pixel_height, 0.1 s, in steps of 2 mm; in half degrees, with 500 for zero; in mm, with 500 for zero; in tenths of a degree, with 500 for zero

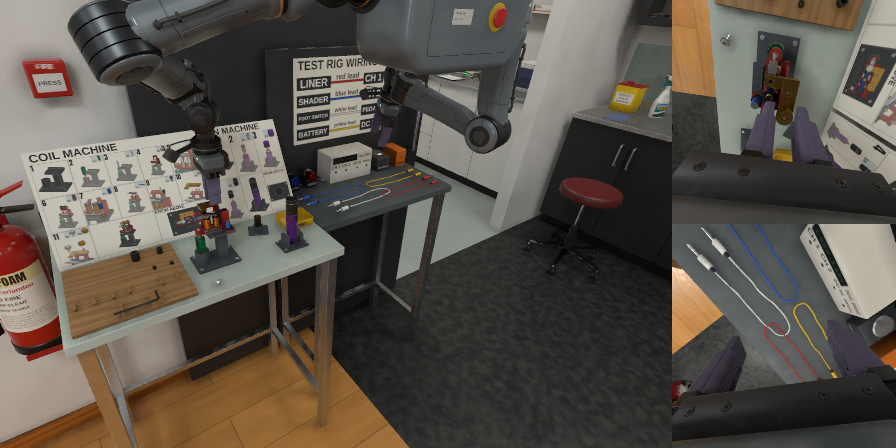R 166 425 1307, -17 98 11, -17 -14 97, 94. L -290 464 883, 0 100 0, -55 0 83, 23. Base. Camera 1523, 2 51 86, 100 -5 0

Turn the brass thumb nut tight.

R378135549 L212196529500452500500 B500500500
